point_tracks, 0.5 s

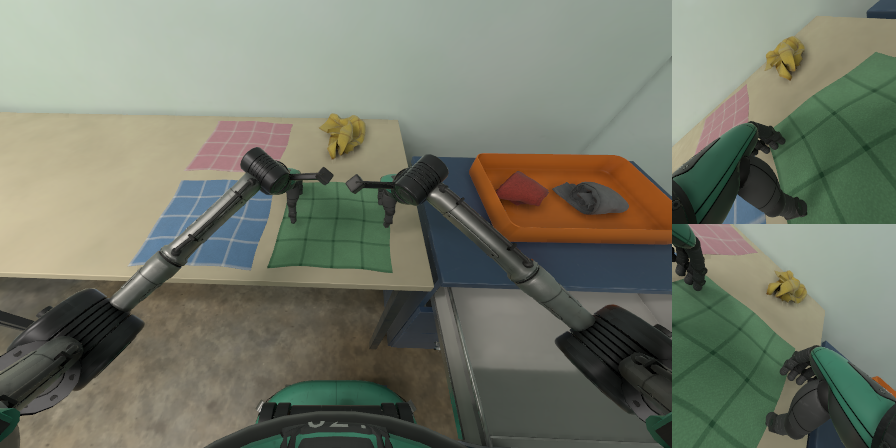R 119 -31 604, 0 62 79, 1 -79 62, 56, tips 15 12 124, 21 82 126, 4 82 125, -13 82 122, -27 85 109. L -105 -52 642, 0 62 78, -2 78 -62, 84, tips 15 2 124, 21 -97 126, 4 -97 125, -13 -97 121, -28 -97 106. Base. Head 0 45. Camera 1283, 0 -61 -79
0: (392.9, 172.2, 0.510)
1: (385.8, 222.6, 0.581)
2: (382.3, 199.1, 0.628)
3: (0.015, 0.012, 0.124)
4: (0.021, 0.082, 0.126)
5: (0.004, 0.082, 0.125)
6: (-0.013, 0.082, 0.122)
7: (-0.027, 0.085, 0.109)
10: (287.8, 165.9, 0.548)
11: (292.0, 218.5, 0.610)
12: (297.0, 189.0, 0.675)
13: (0.015, 0.002, 0.124)
14: (0.021, -0.097, 0.126)
15: (0.004, -0.097, 0.125)
16: (-0.013, -0.097, 0.121)
17: (-0.028, -0.097, 0.106)
base: (0.000, 0.000, 0.000)
head: (0.001, 0.786)

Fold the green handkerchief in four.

0: (392.8, 172.2, 0.510)
1: (385.8, 222.6, 0.581)
2: (382.3, 199.2, 0.628)
4: (0.021, 0.082, 0.125)
5: (0.004, 0.081, 0.125)
10: (284.7, 165.0, 0.528)
11: (289.5, 218.9, 0.591)
12: (294.6, 189.4, 0.653)
13: (0.015, 0.000, 0.125)
14: (0.021, -0.094, 0.125)
15: (0.004, -0.095, 0.125)
16: (-0.013, -0.095, 0.121)
17: (-0.028, -0.096, 0.107)
